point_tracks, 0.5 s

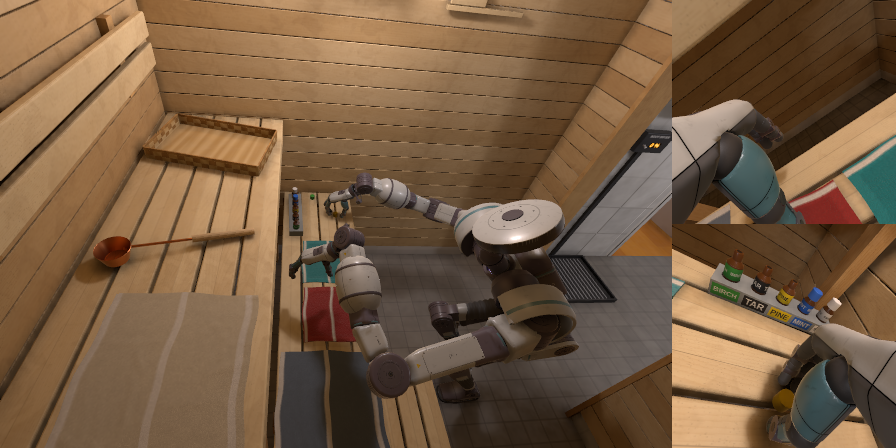R -2 -57 1802, -11 71 70, -96 -26 10, 44, tips 22 25 153, 30 90 155, 6 90 155. L -94 191 1322, -11 71 69, 99 5 10, 119, tips 22 14 152, 30 -130 154, 6 -130 154. Base. Camera 1230, 11 -71 -69
0: (337.3, 195.2, 1.718)
1: (340.5, 213.9, 1.798)
2: (328.9, 210.9, 1.805)
3: (0.022, 0.025, 0.153)
4: (0.030, 0.090, 0.155)
5: (0.006, 0.090, 0.155)
10: (313.0, 251.7, 1.239)
11: (328.7, 272.2, 1.329)
12: (293.2, 271.0, 1.315)
13: (0.022, 0.014, 0.152)
14: (0.030, -0.130, 0.154)
15: (0.006, -0.130, 0.154)
base: (0.000, 0.000, 0.000)

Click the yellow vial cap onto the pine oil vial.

0: (337.3, 195.2, 1.718)
1: (338.3, 213.3, 1.800)
2: (331.1, 211.5, 1.804)
3: (0.021, 0.039, 0.153)
4: (0.030, 0.079, 0.155)
5: (0.006, 0.078, 0.155)
